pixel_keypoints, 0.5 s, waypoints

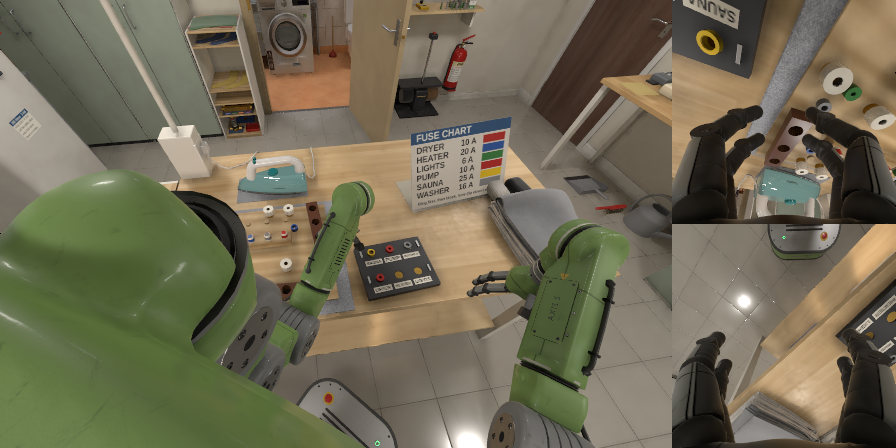R 399 191 621, 0 61 80, -80 -48 36, 126, tips 18 -74 147, 18 74 147, -18 74 147, -18 -74 147. L -1 43 816, -16 38 91, -84 43 -33, 47, tips 18 31 147, 18 -32 146, -18 -31 147, -18 31 147. Base. Head 37 53. Camera 768, 0 -60 -80

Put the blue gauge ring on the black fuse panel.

R698587500 L450458596447482599464480576t500500500i500500500m500500500r500500500 B500500500 E500500
